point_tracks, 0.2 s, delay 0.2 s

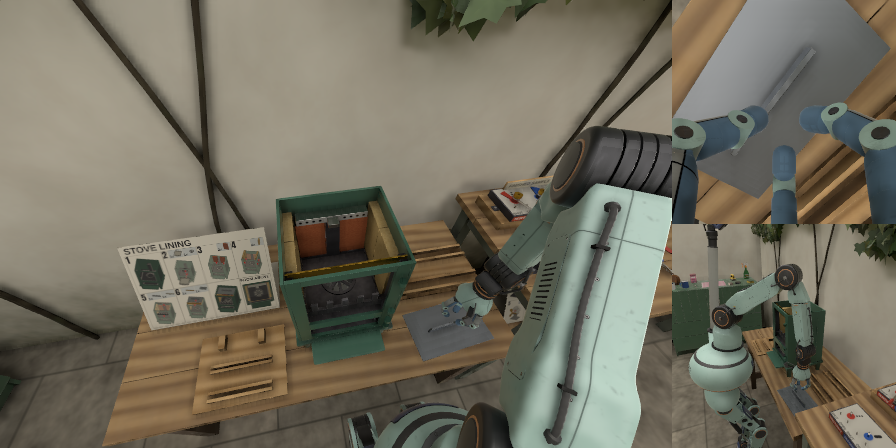R 365 279 789, -18 68 71, -40 -71 58, 27, tips 0 -21 147, 18 11 146, -19 11 146. Base. Head -10 49. Camera 875, 0 -65 -76
0: (475.5, 294.8, 0.704)
1: (458.7, 320.7, 0.776)
2: (448.5, 306.9, 0.803)
3: (0.000, -0.021, 0.147)
4: (0.018, 0.011, 0.146)
5: (-0.019, 0.011, 0.146)
base: (0.000, 0.000, 0.000)
head: (-0.182, 0.858)

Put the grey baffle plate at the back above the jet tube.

0: (473.2, 299.5, 0.724)
1: (456.5, 324.4, 0.795)
2: (448.2, 310.1, 0.825)
head: (-0.185, 0.857)
